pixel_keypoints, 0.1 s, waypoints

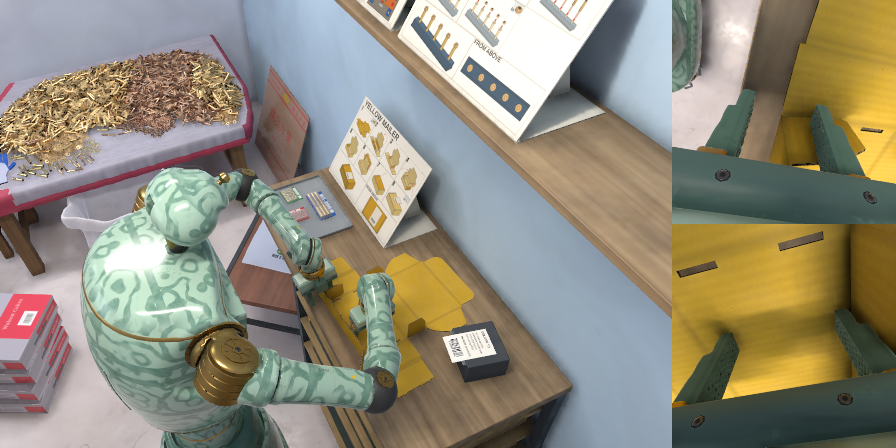R 91 286 1582, -2 61 79, -88 37 -31, 84. L -42 205 1656, 16 64 75, 86 -46 22, 50. Base. Camera 1346, -4 -70 -71

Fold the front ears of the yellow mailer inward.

R536627504550646504514672503 L483578491500607490482623492 B500500500
